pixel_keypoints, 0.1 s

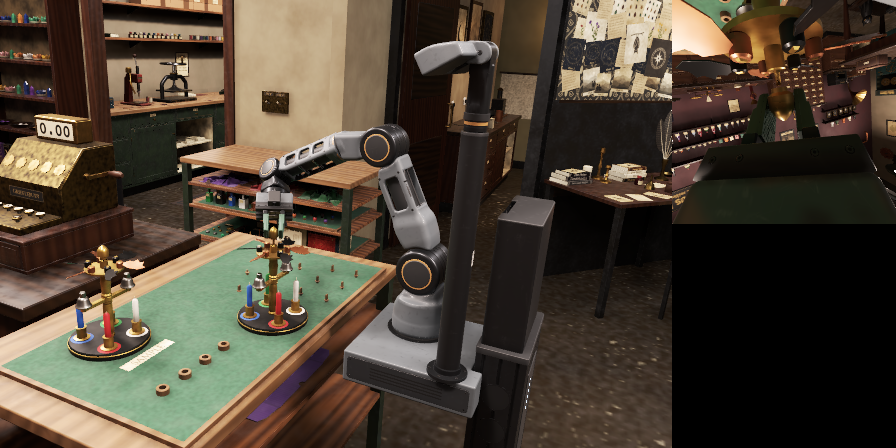R -159 17 1447, 3 81 -58, 100 2 7, 26. Base. Camera 731, 4 -95 -30

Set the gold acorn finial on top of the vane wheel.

R439457501433511502441512501
